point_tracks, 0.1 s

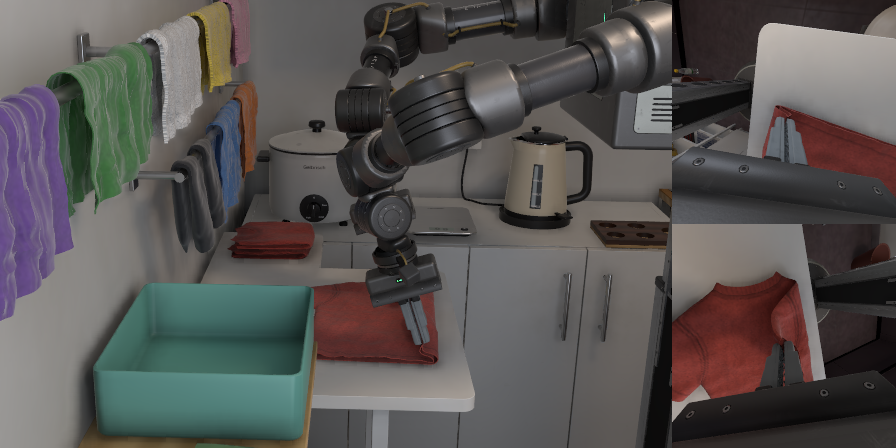R 113 66 1670, 31 92 26, 95 -28 -15, 4. L 134 176 1449, 30 92 27, -95 27 14, 2. Base. Camera 645, 1 -95 -30
0: (377.8, 198.6, 1.639)
1: (390.7, 261.0, 1.672)
2: (403.4, 257.4, 1.668)
10: (398.1, 265.4, 1.417)
11: (412.7, 335.6, 1.450)
12: (426.2, 332.0, 1.447)
base: (0.000, 0.000, 0.000)

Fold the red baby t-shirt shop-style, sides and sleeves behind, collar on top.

0: (364.6, 209.6, 1.646)
1: (380.1, 271.1, 1.679)
2: (393.4, 266.8, 1.674)
10: (389.2, 270.5, 1.420)
11: (408.1, 339.6, 1.452)
12: (420.1, 335.9, 1.449)
